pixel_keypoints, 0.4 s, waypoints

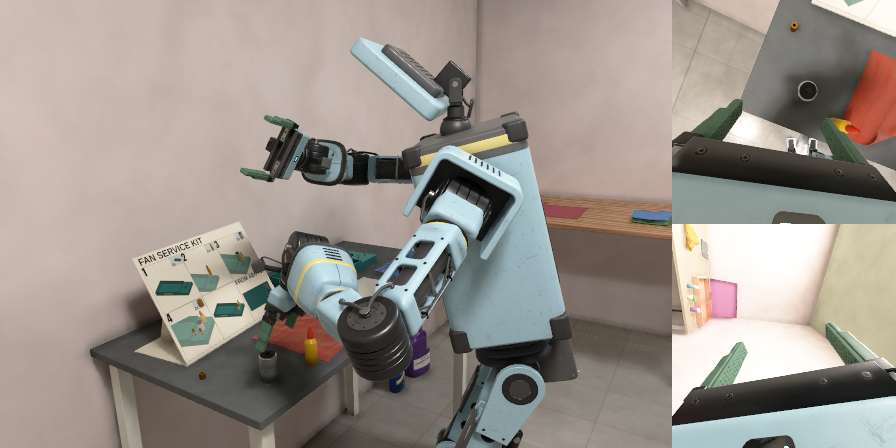R -160 -161 1115, -51 -2 -86, 44 -86 -24, 110. L -126 231 1140, -34 86 39, 42 -23 88, 110. Base. Camera 635, -4 -97 -24

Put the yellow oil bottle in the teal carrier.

R466419524430468530416384564 L457592500 B500500500
